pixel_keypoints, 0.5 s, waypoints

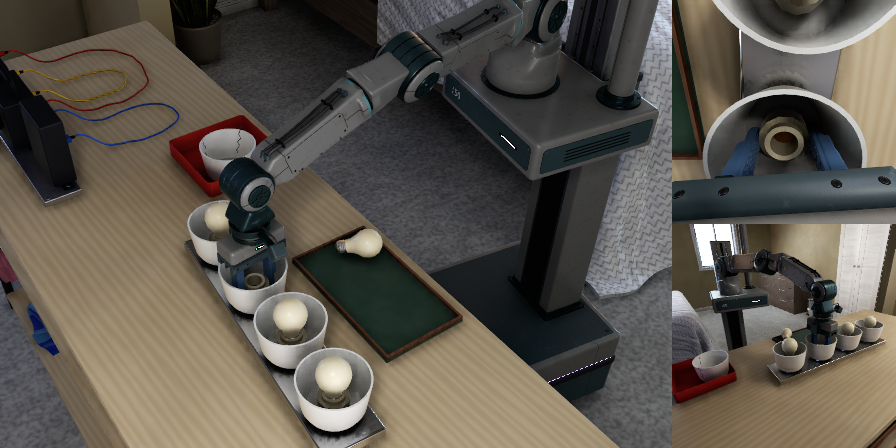R -143 107 1456, -1 76 65, -76 42 -49, 51. Camera 1087, 0 -76 -65

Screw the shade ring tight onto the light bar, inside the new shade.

R414513501436597483402582519
